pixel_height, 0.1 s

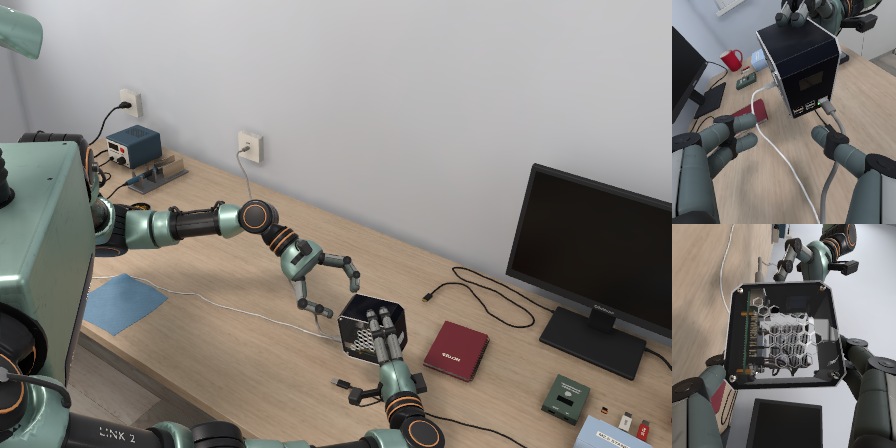R 120 762 817, -16 -1 99, -21 -98 -5, 98, tips 0 -59 146, 12 57 147, -12 57 147. L 48 766 928, 73 48 -48, -67 41 -61, 56, tips 0 38 140, 12 -36 140, -12 -36 140. Camera 915, 3 54 84, 100 -5 0

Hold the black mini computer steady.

R378334161502496502485t500536498i500469499m500470499 L341296151501511483499t500499495i500502493m500502493
